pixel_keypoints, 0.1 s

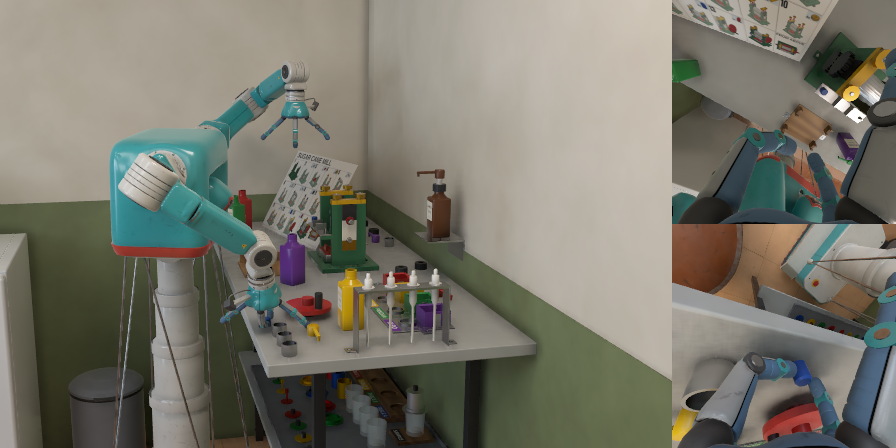R -161 239 2000, 3 85 52, 12 -52 84, 27, tips 0 7 113, 99 0 105, 0 48 123, -97 0 107. L -125 -252 2662, -1 98 21, 100 0 5, 126, tips 0 98 105, -7 0 111, 0 -99 106, -46 0 123. Base. Camera 646, 0 -98 -21

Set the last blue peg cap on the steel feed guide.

R426590500428660501432644498t500499500i500500500m500496499r500500499 L459318500t500500500i500500500m500500500r500500500 B500500500
